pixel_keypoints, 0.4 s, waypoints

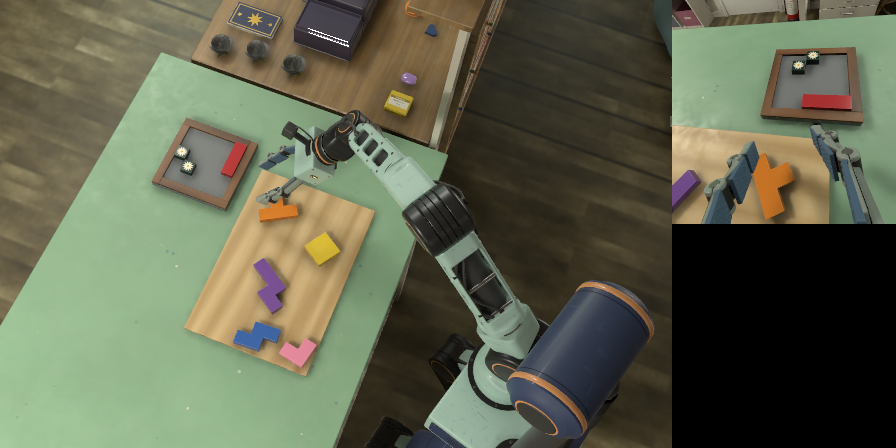R -145 -92 1939, -67 29 68, 2 -91 42, 71. Base. Camera 2660, 4 -43 -90

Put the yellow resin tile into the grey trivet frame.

R506452492481529486463475485 B500500500
